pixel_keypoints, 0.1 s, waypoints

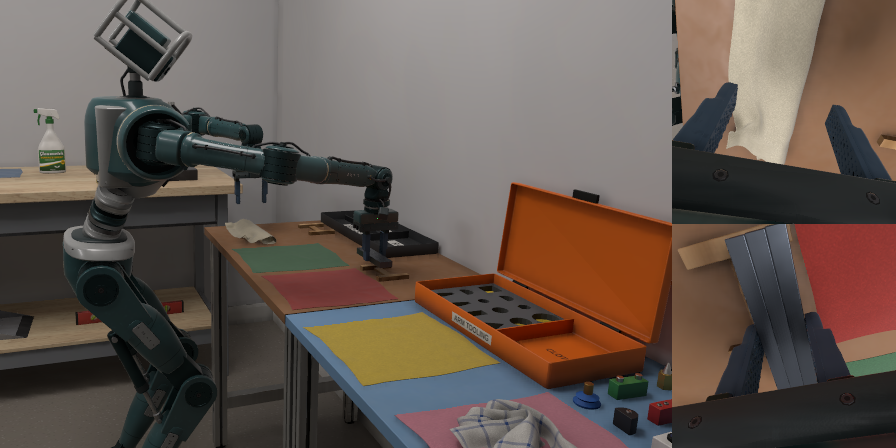R 102 84 1773, -3 97 23, -93 6 -37, 35. L -272 -78 2147, -3 97 23, 93 -6 37, 75. Base. Camera 526, 3 -97 -23

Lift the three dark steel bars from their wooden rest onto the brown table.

R515472514520535513507538516 L415407500429461500401463500 B500500500
